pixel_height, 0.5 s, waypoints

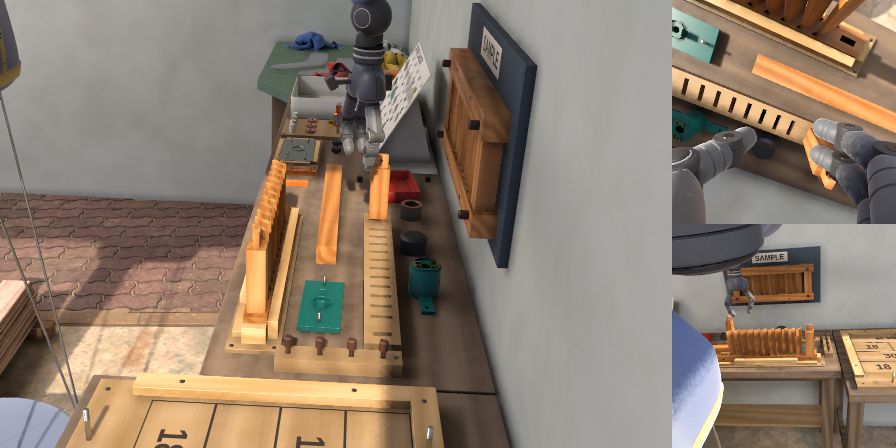R 73 503 1482, -1 100 0, -29 -1 96, 57, tips 0 -41 177, 15 39 178, -15 39 178. Base. Camera 698, 2 41 91, 100 -4 0

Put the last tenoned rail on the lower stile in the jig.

R380144180500535499501t500501500i500500500m500500500 B500500500
